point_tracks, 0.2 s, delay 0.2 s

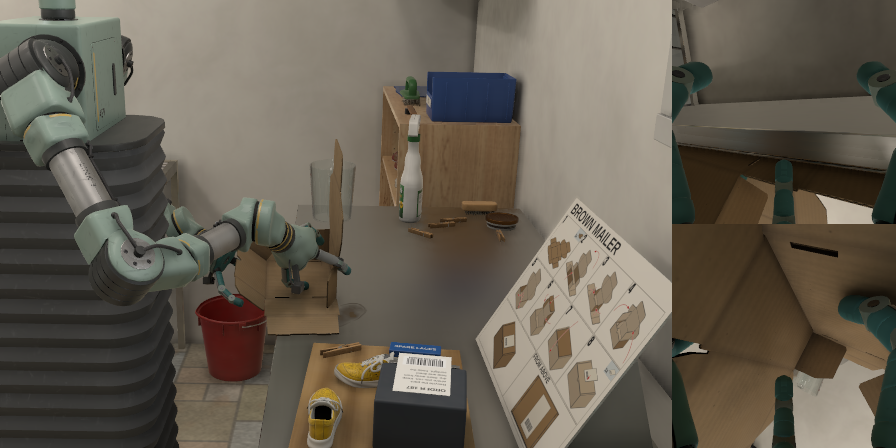R -28 83 1589, 48 37 80, -82 -14 56, 94, tips 0 -55 147, 47 27 147, -48 28 147. L -186 133 1859, 81 54 -23, 21 9 97, 119, tips 0 68 146, 58 -34 147, -58 -34 146. Base. Camera 1487, 2 -95 -30
0: (289.9, 243.3, 1.493)
1: (344.6, 268.8, 1.557)
2: (298.8, 259.4, 1.620)
3: (0.000, -0.055, 0.147)
4: (0.047, 0.027, 0.147)
5: (-0.048, 0.028, 0.147)
10: (216.4, 251.5, 1.886)
11: (264.7, 280.1, 1.926)
12: (246.3, 279.1, 1.791)
13: (0.000, 0.068, 0.146)
14: (0.058, -0.034, 0.147)
15: (-0.058, -0.034, 0.146)
base: (0.000, 0.000, 0.000)

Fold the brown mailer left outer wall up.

0: (287.8, 248.2, 1.497)
1: (348.3, 274.3, 1.552)
2: (292.7, 264.6, 1.630)
3: (0.000, -0.054, 0.147)
4: (0.084, 0.039, 0.137)
5: (-0.048, 0.027, 0.147)
10: (226.6, 225.8, 1.871)
11: (270.7, 261.7, 1.909)
12: (252.0, 257.3, 1.774)
14: (0.059, -0.034, 0.147)
15: (-0.059, -0.034, 0.146)
